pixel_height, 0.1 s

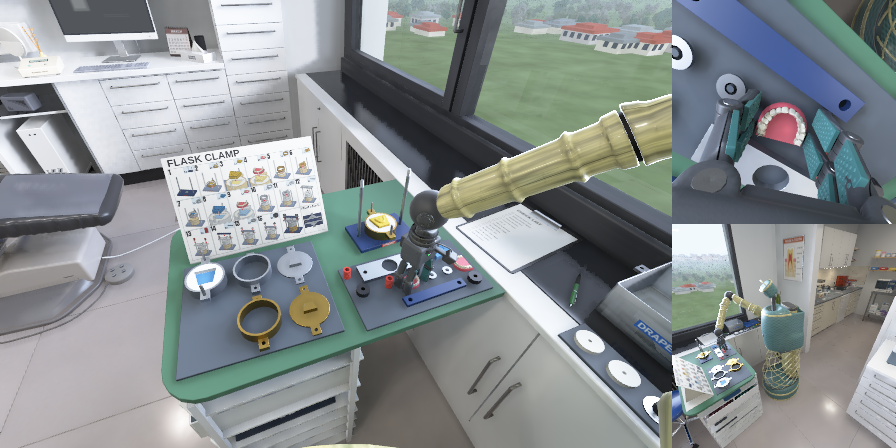R 202 632 524, -1 100 0, -77 0 -64, 59. Base. Head -5 40. Camera 657, 0 64 76, 100 0 0

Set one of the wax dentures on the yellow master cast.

R411278025500500499491 B500500500 E499500
